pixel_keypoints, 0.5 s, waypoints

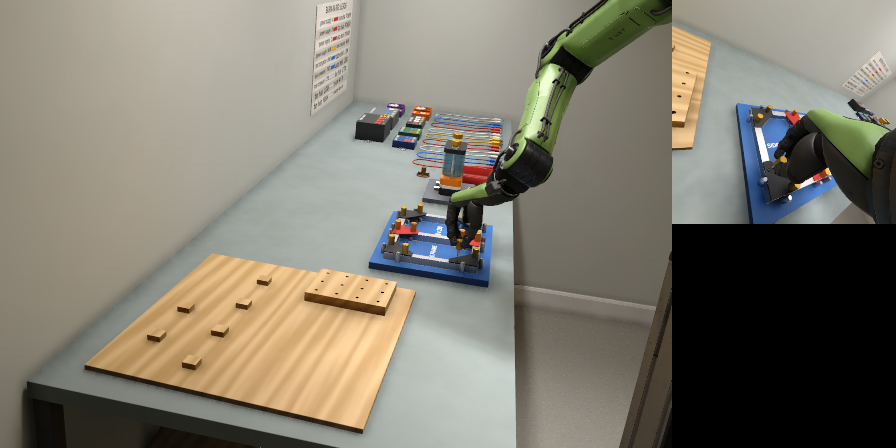R 248 32 1379, -10 91 40, -59 -38 71, 4, tips 15 37 124, 24 56 125, 6 56 125, -10 43 56. Base. Camera 592, 7 -93 -36

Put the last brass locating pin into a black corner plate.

R632445499625530502619525500t502513496i498492497m499494498r500500500 B500500500
